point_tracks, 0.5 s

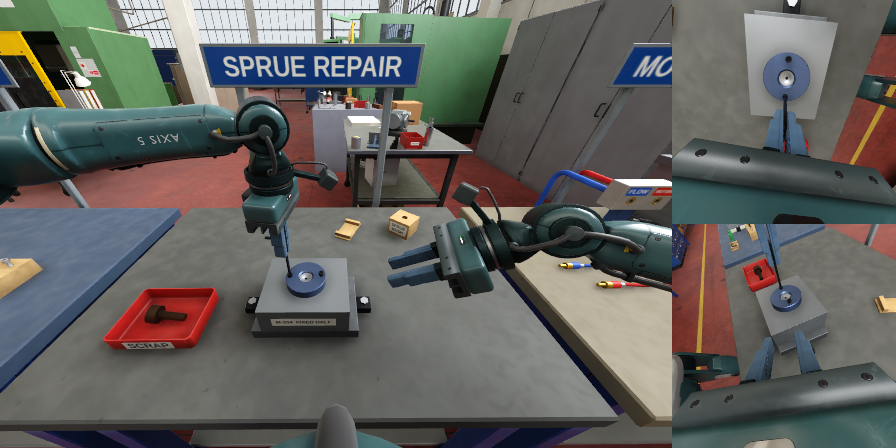R 100 77 370, -81 34 47, 23 -55 80, 30. L -98 44 407, -2 82 57, -14 57 -81, 4. Base. Head 0 34. Camera 441, 0 -82 -57
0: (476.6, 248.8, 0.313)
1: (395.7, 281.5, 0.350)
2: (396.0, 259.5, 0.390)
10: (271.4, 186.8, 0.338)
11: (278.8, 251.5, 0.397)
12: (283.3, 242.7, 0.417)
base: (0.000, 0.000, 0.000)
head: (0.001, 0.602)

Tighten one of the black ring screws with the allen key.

0: (476.5, 248.9, 0.314)
1: (395.7, 281.5, 0.350)
2: (396.0, 259.6, 0.390)
10: (272.2, 186.6, 0.340)
11: (278.4, 249.2, 0.403)
12: (286.5, 243.3, 0.417)
head: (0.003, 0.600)
